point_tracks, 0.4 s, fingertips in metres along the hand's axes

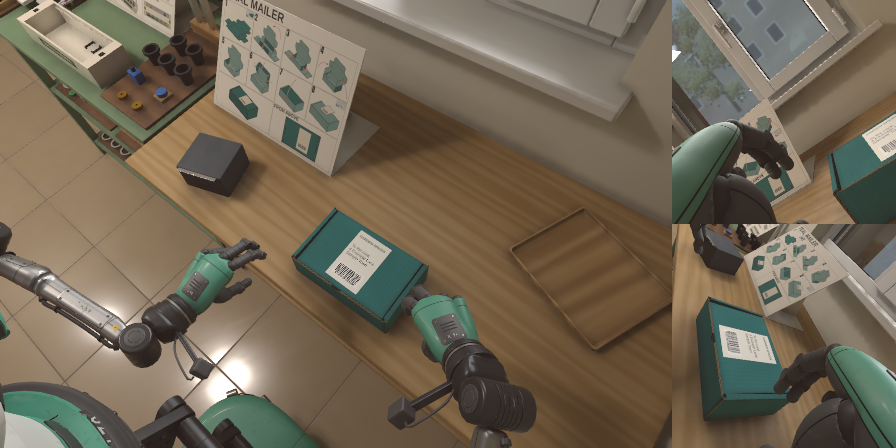R 133 162 711, 2 29 96, -30 -91 28, 47, tips 15 16 124, 24 77 125, 6 78 126, -10 40 66, -22 39 59. L -153 81 825, 48 -11 87, -38 87 32, 47, tips 15 -16 125, 23 -78 126, 6 -77 126, -10 -40 66, -21 -39 60. Base. Camera 870, -9 -50 -86
0: (434.9, 320.5, 0.596)
1: (427.6, 348.1, 0.701)
2: (412.6, 306.2, 0.720)
3 thumb: (0.015, 0.016, 0.124)
4 index: (0.024, 0.077, 0.125)
5 middle: (0.006, 0.078, 0.126)
6 ring: (-0.010, 0.040, 0.066)
7 little: (-0.022, 0.039, 0.059)
10: (202.0, 282.5, 0.720)
11: (244.6, 282.7, 0.835)
12: (256.5, 252.0, 0.814)
13 thumb: (0.015, -0.016, 0.125)
14 index: (0.023, -0.078, 0.126)
15 middle: (0.006, -0.077, 0.126)
16 ring: (-0.010, -0.040, 0.066)
17 little: (-0.021, -0.039, 0.060)
base: (0.000, 0.000, 0.000)

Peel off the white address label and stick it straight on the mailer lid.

0: (434.8, 320.2, 0.596)
1: (427.5, 347.8, 0.702)
2: (412.5, 306.2, 0.721)
4 index: (0.024, 0.076, 0.126)
5 middle: (0.006, 0.078, 0.125)
7 little: (-0.021, 0.039, 0.059)
10: (201.1, 282.8, 0.719)
11: (244.0, 283.0, 0.834)
12: (255.8, 252.3, 0.813)
17 little: (-0.021, -0.039, 0.059)
